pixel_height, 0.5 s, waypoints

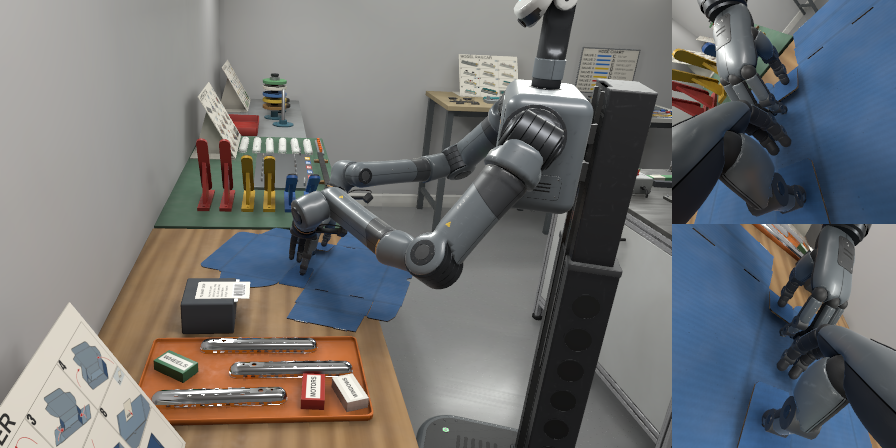R -17 664 1490, -14 99 6, -55 -3 -83, 50, tips 17 14 124, 27 80 125, 6 80 125, -16 80 121. L -51 664 1366, -14 99 2, 3 3 -100, 49, tips 17 -14 123, 27 -80 125, 6 -80 125, -16 -81 121. Base. Camera 693, 2 37 93, 100 -5 0

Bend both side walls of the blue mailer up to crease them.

R329208125494500502501t500500501i500501500r500500500 L304236125507500499499t500500500i500500500m500500500r500500500 B500500500
